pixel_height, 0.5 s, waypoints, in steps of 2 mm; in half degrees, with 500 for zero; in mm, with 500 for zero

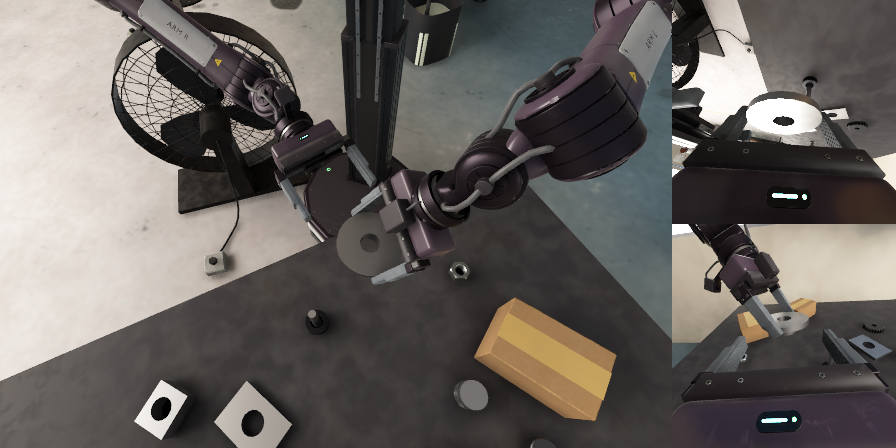R -27 427 283, 51 18 -84, -86 0 -52, 110. L 21 442 204, -59 81 -1, 24 17 -96, 99. Camera 1444, -6 88 48, 100 7 0

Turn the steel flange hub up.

R366241501500501499500 L369242502500499501487
